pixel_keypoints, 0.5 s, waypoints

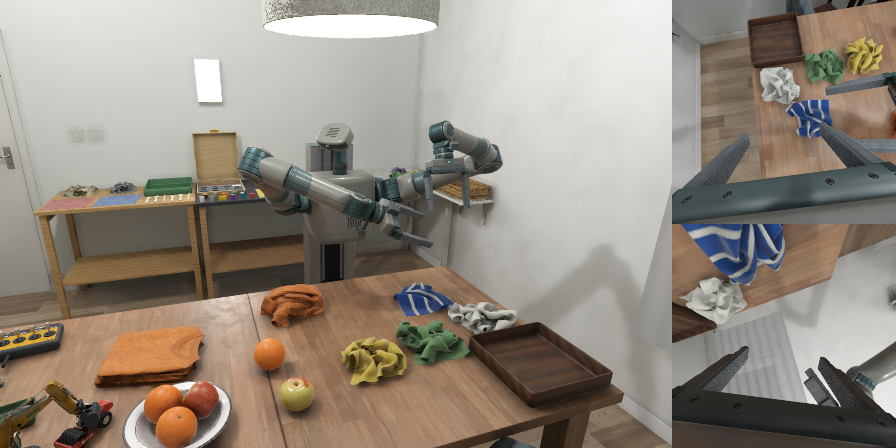R 294 18 1374, 90 29 32, -5 -66 75, 128. L 392 -59 1419, 11 99 -1, -95 10 -30, 128. Base. Camera 712, 0 -95 -32

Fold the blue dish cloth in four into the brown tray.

R571512480591568503615508407 L608422500593476500630471500 B500501500
